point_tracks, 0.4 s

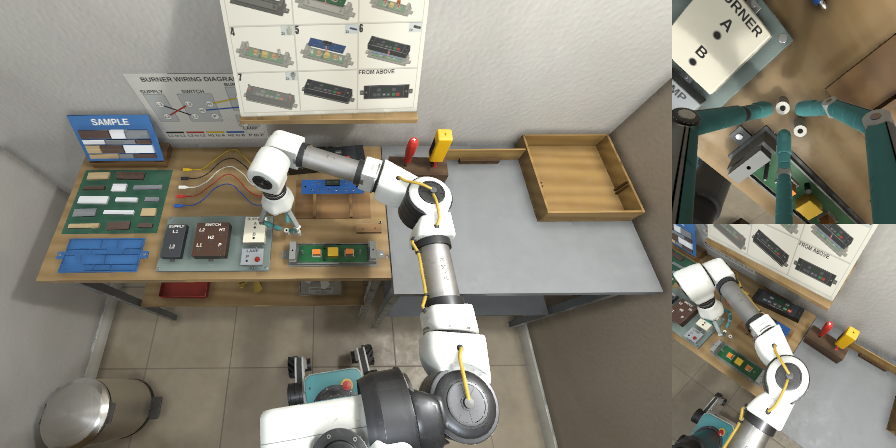R -153 6 1000, 0 44 90, 94 -30 15, 26, tips 0 -19 200, 17 10 199, -17 10 199. Camera 954, 0 -44 -90
0: (278.9, 206.0, 0.892)
1: (277.6, 227.4, 0.997)
2: (292.1, 222.8, 1.004)
3: (0.000, -0.019, 0.200)
4: (0.017, 0.010, 0.199)
5: (-0.017, 0.010, 0.199)

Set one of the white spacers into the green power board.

0: (279.0, 209.7, 0.909)
1: (277.7, 230.2, 1.013)
2: (292.1, 225.6, 1.020)
5: (-0.017, 0.010, 0.200)
